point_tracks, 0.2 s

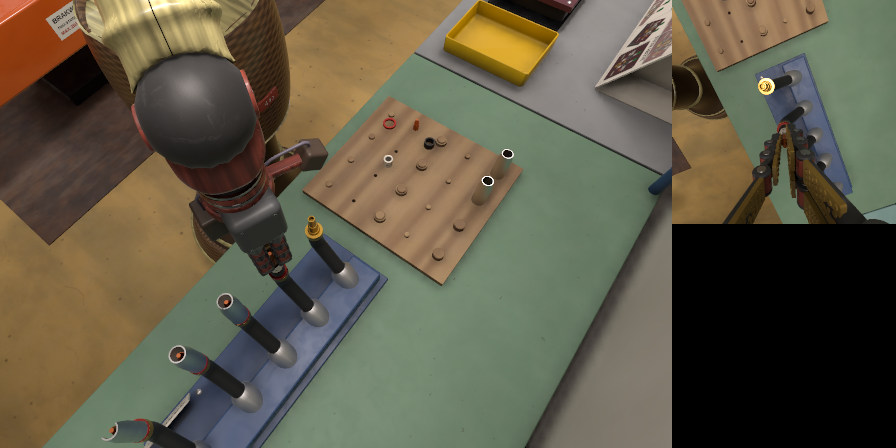R -86 39 556, 5 43 90, 53 75 -39, 6. Camera 711, -5 -44 -90
0: (247.7, 210.8, 0.449)
1: (264.1, 245.4, 0.562)
2: (273.7, 261.4, 0.551)

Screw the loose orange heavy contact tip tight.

0: (249.1, 210.6, 0.448)
1: (269.9, 246.6, 0.560)
2: (269.9, 260.9, 0.552)
